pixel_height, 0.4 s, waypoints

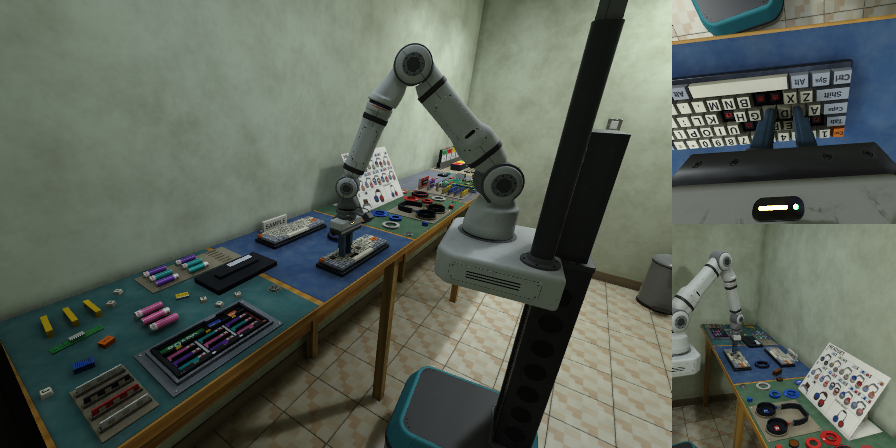R 46 478 997, 0 100 0, -62 0 -79, 22. Base. Camera 523, 1 36 93, 100 -3 0

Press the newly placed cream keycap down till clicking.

R344250046500500500484
